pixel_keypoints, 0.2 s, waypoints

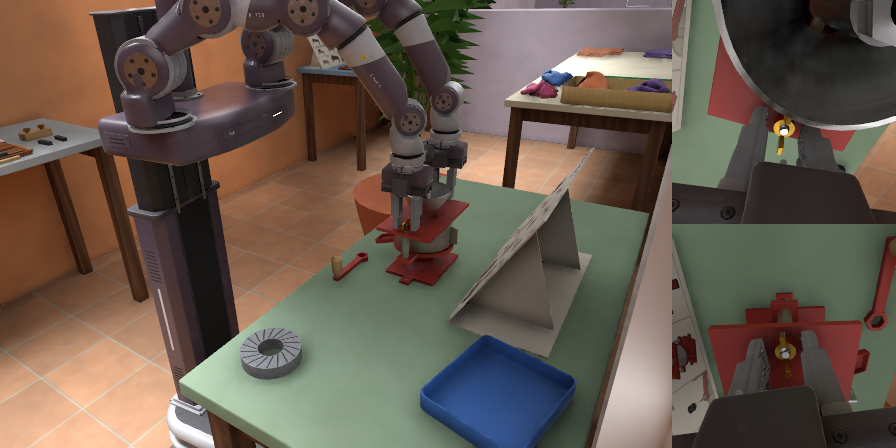R 149 -4 1045, 5 90 44, -90 -16 41, 29. L 253 -75 1178, 4 89 45, -89 -17 41, 28. Base. Camera 622, -4 -89 -44

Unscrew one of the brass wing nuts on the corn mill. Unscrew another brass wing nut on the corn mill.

R569416501573497506563494496 L606380501598451497609454504 B500500500
